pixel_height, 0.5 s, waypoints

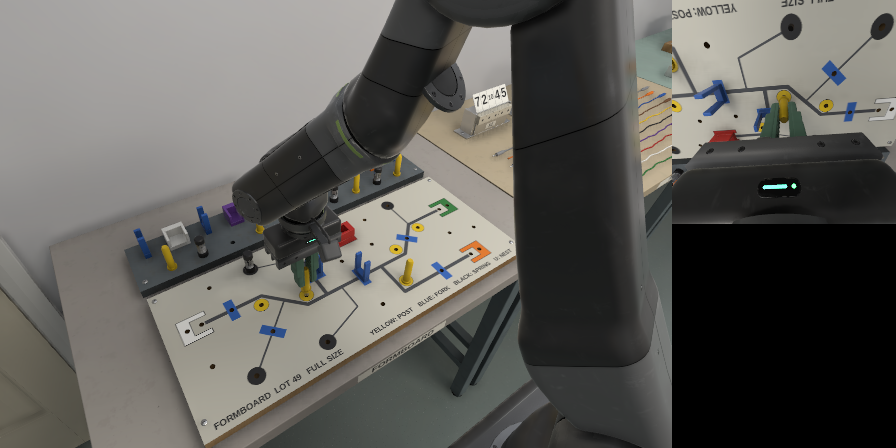R -43 539 439, 0 100 0, -83 0 -55, 12. Base. Camera 591, 1 69 72, 100 -2 0

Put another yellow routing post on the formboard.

R305282035500500500489 B500500500
